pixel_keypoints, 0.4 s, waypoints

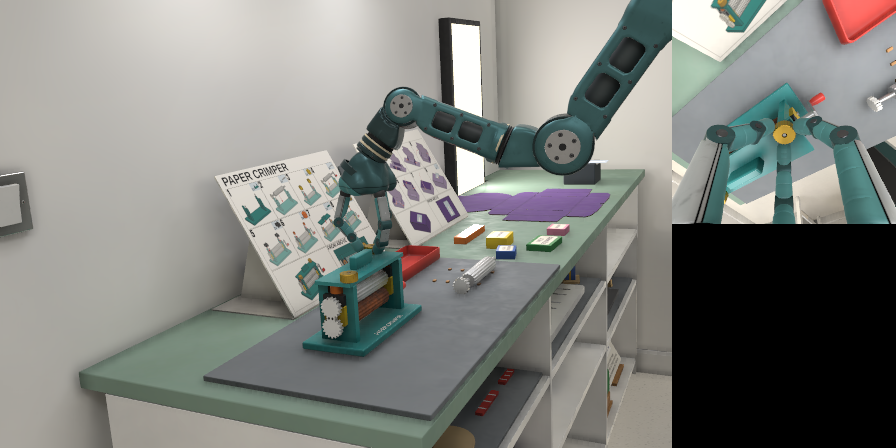R 62 35 1253, 7 98 19, 99 -5 -9, 27, tips 0 -22 152, 19 11 152, -19 11 152. Base. Camera 1277, -7 -98 -19

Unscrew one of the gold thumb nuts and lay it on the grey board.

R530428500528531492540527508t500508496i490494496m510494496 B500500500
